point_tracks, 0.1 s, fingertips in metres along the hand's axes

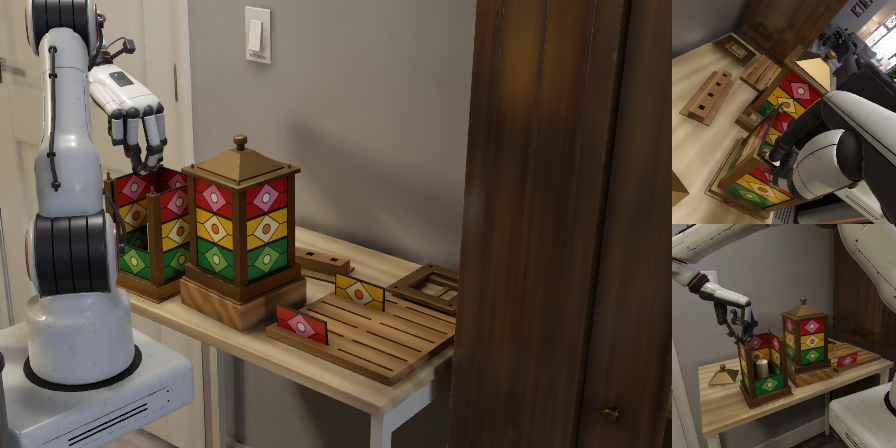R -370 -115 1950, 3 95 32, 77 18 -61, 5, tips 21 54 177, 34 79 178, 9 80 178, -15 61 80, -31 59 73. Base. Camera 850, 1 -93 -38
0: (135.3, 100.9, 1.912)
1: (136.8, 161.9, 1.958)
2: (145.3, 163.8, 1.943)
3 thumb: (0.021, 0.054, 0.177)
4 index: (0.034, 0.079, 0.178)
5 middle: (0.009, 0.080, 0.178)
6 ring: (-0.015, 0.061, 0.080)
7 little: (-0.031, 0.059, 0.073)
base: (0.000, 0.000, 0.000)

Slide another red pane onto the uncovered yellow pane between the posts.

0: (135.3, 86.9, 1.903)
1: (136.0, 148.3, 1.950)
2: (146.5, 150.5, 1.931)
3 thumb: (0.021, 0.050, 0.177)
4 index: (0.034, 0.082, 0.178)
5 middle: (0.009, 0.082, 0.178)
6 ring: (-0.015, 0.061, 0.081)
7 little: (-0.031, 0.058, 0.074)
